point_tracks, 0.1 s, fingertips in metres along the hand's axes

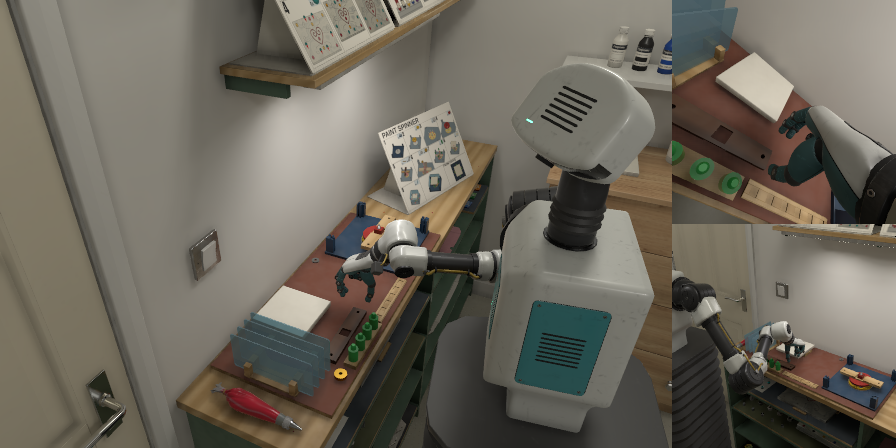R 52 182 1375, 0 85 53, -90 -23 37, 52, tips 15 13 124, 24 80 126, 6 80 125, -10 41 66, -21 39 59. Base. Camera 970, -1 -84 -54
0: (355.9, 255.4, 1.311)
1: (367.8, 296.9, 1.362)
2: (342.4, 289.2, 1.388)
3 thumb: (0.015, 0.013, 0.124)
4 index: (0.024, 0.080, 0.126)
5 middle: (0.006, 0.080, 0.125)
6 ring: (-0.010, 0.041, 0.066)
7 little: (-0.021, 0.039, 0.059)
base: (0.000, 0.000, 0.000)

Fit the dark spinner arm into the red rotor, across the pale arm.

0: (355.8, 261.3, 1.296)
1: (368.1, 302.7, 1.347)
2: (342.3, 295.0, 1.373)
4 index: (0.024, 0.081, 0.126)
6 ring: (-0.010, 0.040, 0.065)
